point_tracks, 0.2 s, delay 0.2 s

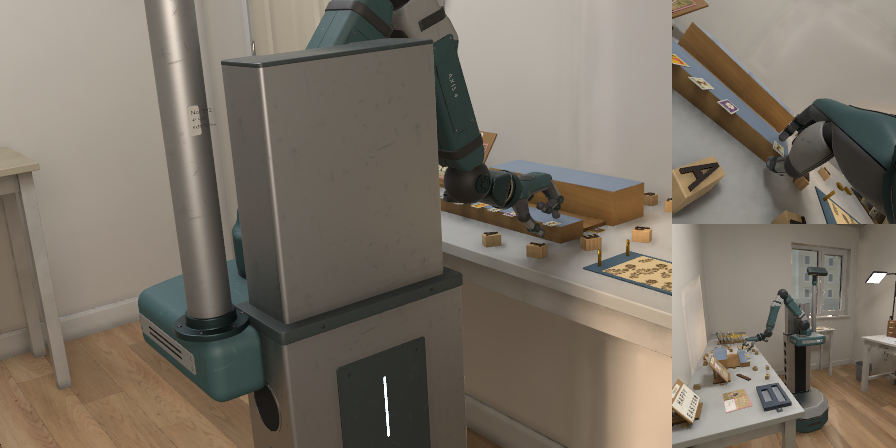R 379 -6 1487, 49 70 51, 66 -69 31, 17, tips 15 24 124, 16 70 126, 6 43 74. Base. Camera 1283, -8 -96 -28
0: (521.2, 170.8, 1.425)
1: (540.4, 227.1, 1.481)
2: (552.5, 212.8, 1.492)
3: (0.015, 0.024, 0.124)
4: (0.016, 0.070, 0.126)
5: (0.006, 0.043, 0.074)
base: (0.000, 0.000, 0.000)

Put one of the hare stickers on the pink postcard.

0: (512.7, 182.3, 1.417)
1: (542.0, 227.2, 1.482)
2: (549.4, 215.1, 1.487)
3: (0.015, 0.031, 0.124)
4: (0.016, 0.063, 0.126)
5: (0.006, 0.044, 0.075)
